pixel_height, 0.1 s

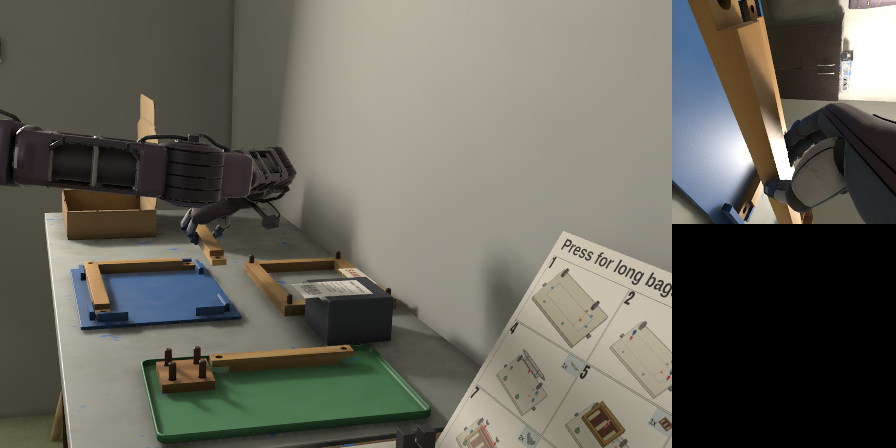R -220 364 1476, -20 75 63, -95 0 -30, 18, tips 11 24 104, 19 54 105, 4 55 105, -9 36 47, -18 35 43. Base. Camera 474, 1 22 98, 100 -5 0

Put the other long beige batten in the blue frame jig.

R204236110500500500485t503530487i498484494m500484493r500500500l500500500 B502495520
